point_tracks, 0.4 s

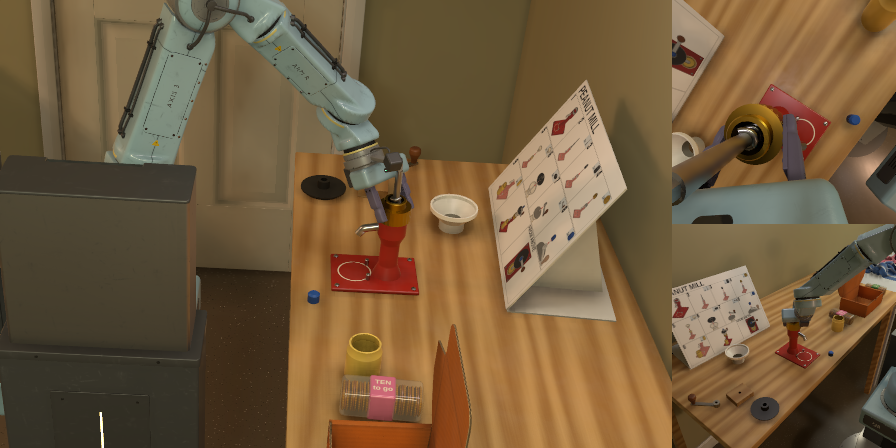R 80 -16 1762, 33 94 11, -71 32 -62, 57. Camera 1064, 7 -84 -53
0: (358.8, 146.8, 1.750)
1: (397.2, 206.3, 1.786)
2: (366.1, 220.6, 1.738)

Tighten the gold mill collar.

0: (387.6, 137.3, 1.790)
1: (397.8, 208.4, 1.781)
2: (358.8, 203.2, 1.785)
